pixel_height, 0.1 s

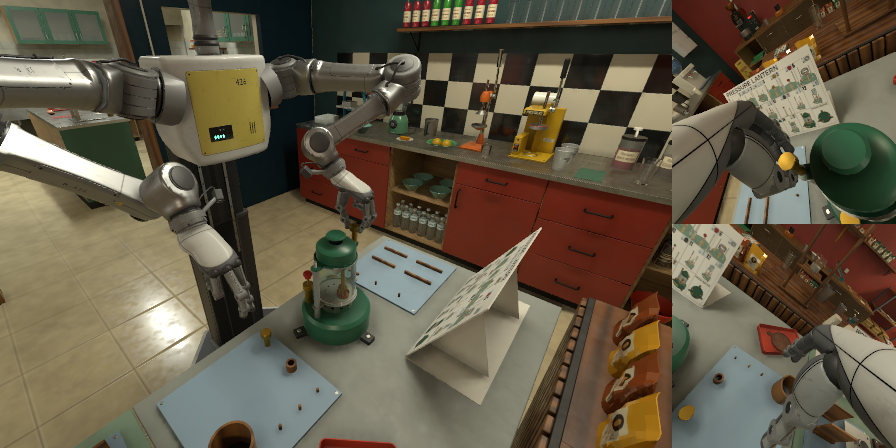R -215 427 488, 0 100 0, 75 0 -66, 104, tips 9 -10 133, 25 112 135, 6 113 135, -11 43 72. L 50 413 741, 0 100 0, -94 0 34, 19, tips 15 -31 134, 26 -67 135, 7 -66 135, -11 -46 60. Base. Camera 700, 0 48 88, 100 0 0

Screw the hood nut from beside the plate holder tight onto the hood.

R228293273t500500500i500501500m500500499r500500500 L354225286500552500485t497484495i499507498m499510495r500500500 B500500500
